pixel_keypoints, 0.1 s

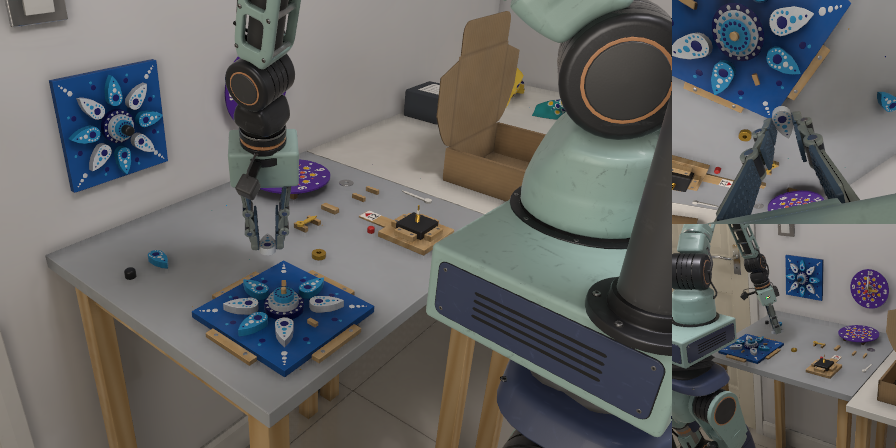R -108 17 981, -5 72 69, -99 3 -10, 25. Camera 562, 2 -88 -48

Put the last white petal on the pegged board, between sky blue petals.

R440449471454538472430539473
